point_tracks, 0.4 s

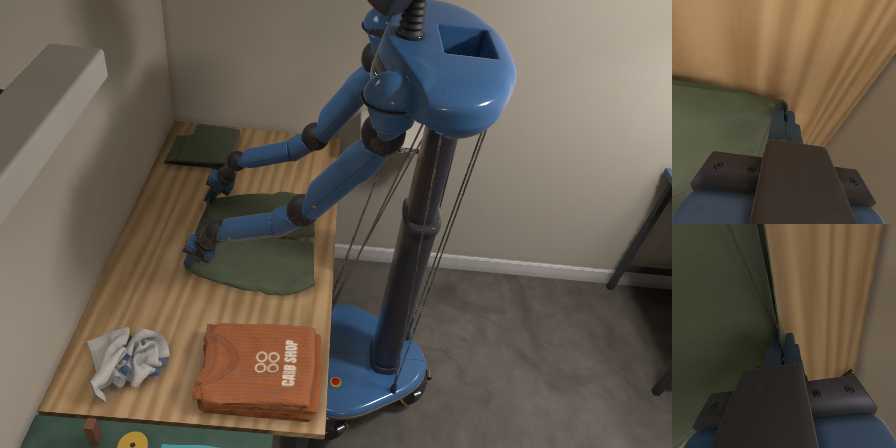R -494 -100 2217, -59 59 55, -81 -46 -37, 7. L -506 128 1959, -57 47 68, -81 -46 -37, 3. Base. Camera 1479, 10 -74 -66
0: (222.6, 177.7, 2.151)
1: (210.9, 198.9, 2.222)
2: (204.8, 195.7, 2.212)
10: (202.0, 244.8, 1.878)
11: (184.5, 258.9, 1.954)
12: (190.6, 261.8, 1.963)
base: (0.000, 0.000, 0.000)

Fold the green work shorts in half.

0: (223.0, 177.5, 2.151)
1: (211.1, 198.7, 2.222)
2: (205.4, 195.6, 2.213)
10: (202.3, 244.8, 1.877)
11: (184.6, 258.9, 1.953)
12: (191.1, 262.0, 1.962)
